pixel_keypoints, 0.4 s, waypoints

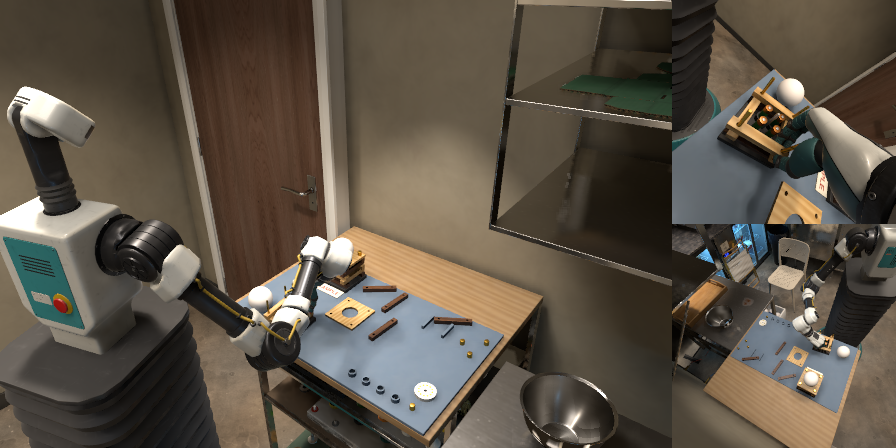R -86 241 1465, 4 87 49, -82 -25 51, 12, tips 14 32 125, 24 59 125, 7 59 126, -10 43 56, -22 42 51. Base. Camera 983, -5 -87 -48

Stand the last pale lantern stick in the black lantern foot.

R467571500475625498465618502t500497500i500503500m500503500r499500500l500500500 B500500500
